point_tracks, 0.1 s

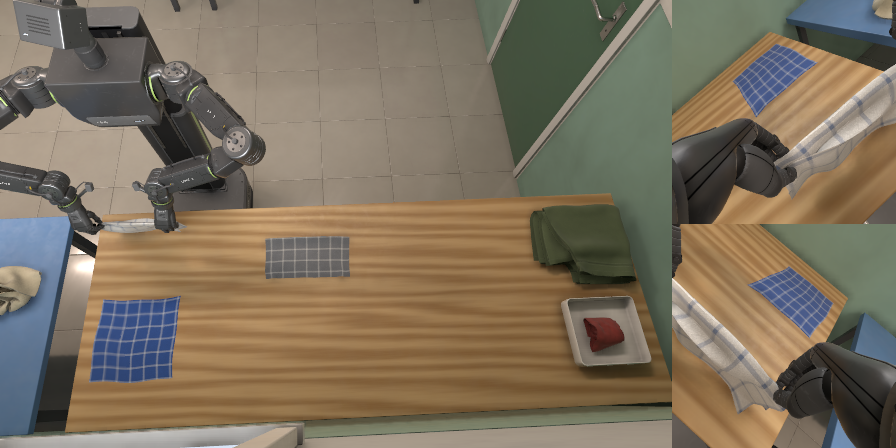R -779 -3 1419, 10 9 99, 14 98 -10, 0, tips 13 39 102, 17 48 106, 3 47 104, -11 42 102, -23 44 92. L -560 -8 1421, -12 9 99, 7 -99 10, 0, tips 14 -36 102, 19 -48 105, 3 -46 104, -11 -43 102, -23 -44 92. Base. Camera 2217, 0 -38 -92
0: (73.5, 218.6, 1.300)
1: (98.9, 219.2, 1.420)
2: (99.5, 225.1, 1.418)
3: (0.013, 0.039, 0.102)
4: (0.017, 0.048, 0.106)
5: (0.003, 0.047, 0.104)
6: (-0.011, 0.042, 0.102)
7: (-0.023, 0.044, 0.092)
10: (155.1, 216.8, 1.303)
11: (166.1, 217.6, 1.422)
12: (165.4, 223.6, 1.420)
13: (0.014, -0.036, 0.102)
14: (0.019, -0.048, 0.105)
15: (0.003, -0.046, 0.104)
16: (-0.011, -0.043, 0.102)
17: (-0.023, -0.044, 0.092)
base: (0.000, 0.000, 0.000)

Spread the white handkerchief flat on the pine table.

0: (76.6, 227.1, 1.313)
1: (100.6, 222.1, 1.432)
2: (101.7, 228.1, 1.432)
3: (0.015, 0.052, 0.096)
4: (0.017, 0.036, 0.101)
5: (0.004, 0.044, 0.103)
7: (-0.023, 0.045, 0.092)
10: (156.8, 225.0, 1.316)
11: (167.6, 220.3, 1.435)
12: (167.2, 226.3, 1.435)
13: (0.015, -0.050, 0.096)
14: (0.017, -0.038, 0.101)
15: (0.004, -0.043, 0.103)
16: (-0.011, -0.044, 0.102)
